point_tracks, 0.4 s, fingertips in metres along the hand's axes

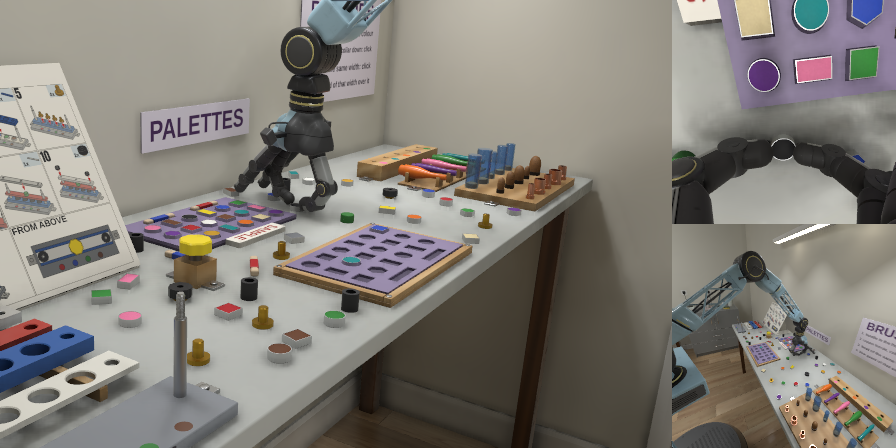R -72 -34 1395, -11 94 32, -74 -29 60, 19, tips 0 -23 157, 30 119 162, 0 19 160, -30 119 162. Camera 375, 6 -96 -29
0: (301.7, 139.7, 1.357)
1: (302.9, 207.2, 1.384)
2: (287.9, 201.3, 1.407)
3 thumb: (0.000, -0.023, 0.157)
4 index: (0.030, 0.119, 0.162)
5 middle: (0.000, 0.019, 0.160)
6 ring: (-0.030, 0.119, 0.162)

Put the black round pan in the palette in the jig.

0: (302.2, 135.5, 1.354)
1: (302.8, 202.9, 1.381)
2: (288.9, 197.5, 1.403)
3 thumb: (0.000, -0.022, 0.157)
4 index: (0.030, 0.116, 0.164)
5 middle: (0.000, 0.017, 0.160)
6 ring: (-0.030, 0.116, 0.164)
